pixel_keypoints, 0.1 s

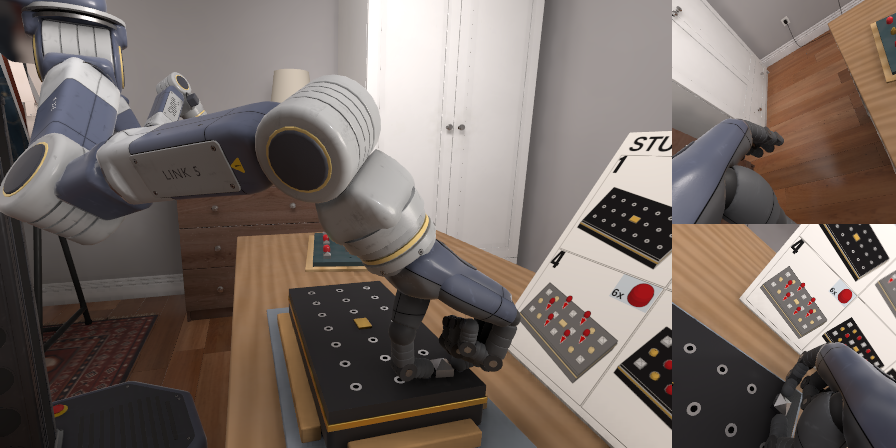R 97 136 328, 0 98 20, 97 -5 23, 11, tips 17 27 107, 19 62 109, 6 45 63, -10 41 56, -22 42 51. L -335 -175 1092, 1 98 20, -85 11 -51, 96, tips 15 12 123, 21 -106 124, 4 -106 125, -13 -107 122, -28 -104 102. Base. Camera 248, 0 -98 -21

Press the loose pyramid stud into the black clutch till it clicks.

R616533500590732498625723501t500501499i500503500m500498506r500500503l500499503 L384348500366411500406410500 B500500500
